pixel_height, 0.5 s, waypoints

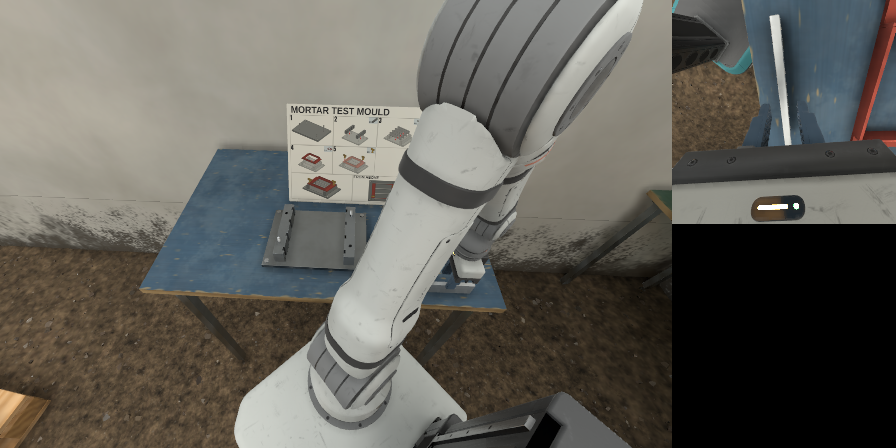R 275 601 338, -1 100 0, 5 0 100, 30. Base. Head -40 50. Camera 670, 0 76 65, 100 0 0

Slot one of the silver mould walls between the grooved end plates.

R444285029500500500471 B500500500 E501500
